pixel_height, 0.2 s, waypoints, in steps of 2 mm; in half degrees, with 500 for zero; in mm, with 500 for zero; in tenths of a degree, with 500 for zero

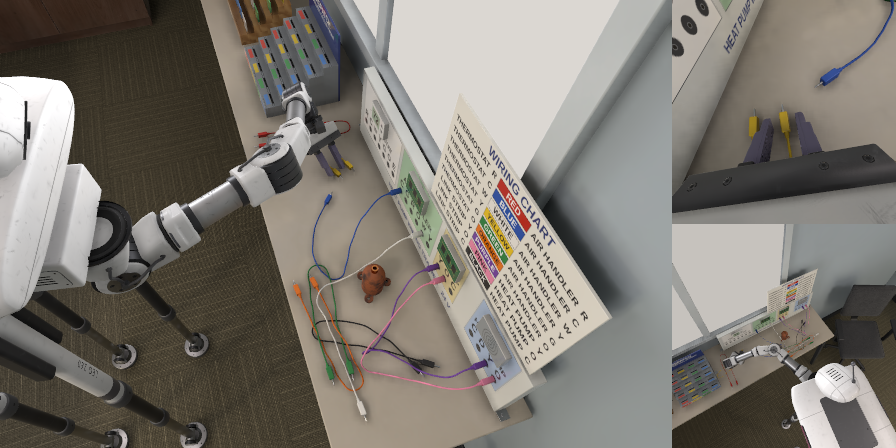R -4 1052 837, 46 71 -54, -76 0 -65, 32. Base. Camera 1850, 0 85 53, 100 0 0

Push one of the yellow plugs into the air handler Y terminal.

R334167399500499500468 B500500500
